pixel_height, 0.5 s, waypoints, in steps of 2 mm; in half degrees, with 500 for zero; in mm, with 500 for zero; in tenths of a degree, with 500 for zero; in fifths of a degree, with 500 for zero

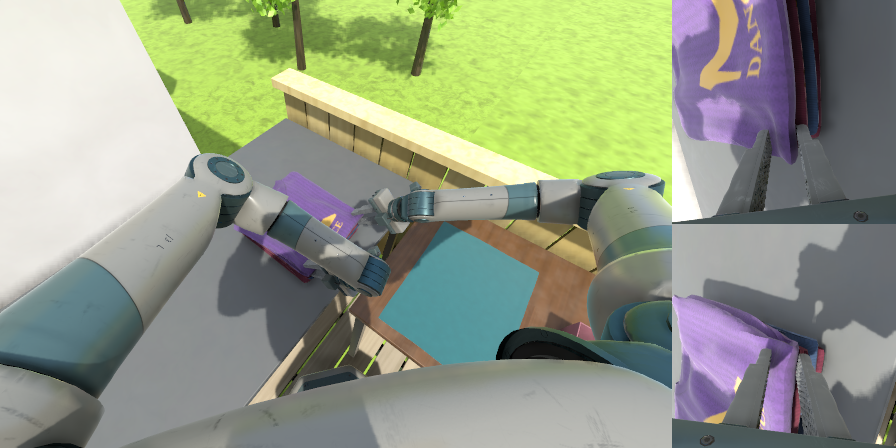R 76 711 523, -54 73 41, 58 68 -45, 28. L -69 712 337, -54 73 41, 58 68 -45, 28. Base. Head -12 55. Camera 1599, 0 82 57, 100 0 0

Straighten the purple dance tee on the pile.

R365216455501500500504 L318269455501499500504 B500500500 E499500
